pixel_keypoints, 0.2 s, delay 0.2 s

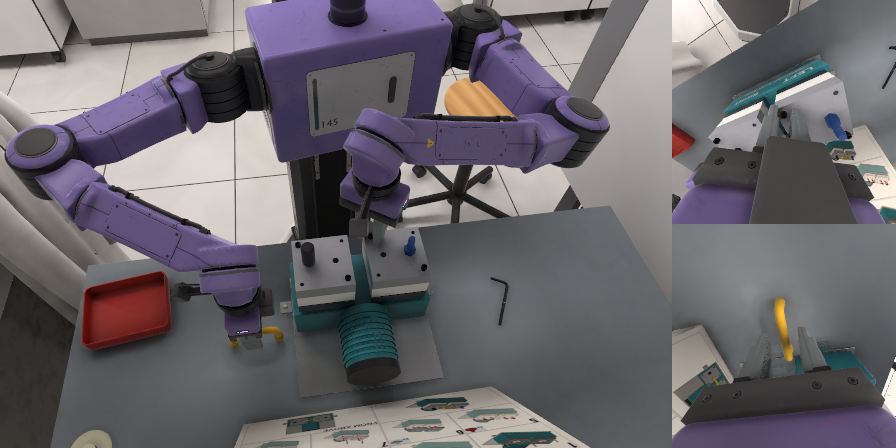R -142 182 791, 1 59 81, -13 -80 58, 39. L 59 14 775, 1 58 81, 88 38 -28, 19. Base. Camera 807, -1 -58 -81

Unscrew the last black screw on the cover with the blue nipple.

R405609500 L538443501537518501530505500 B500500500
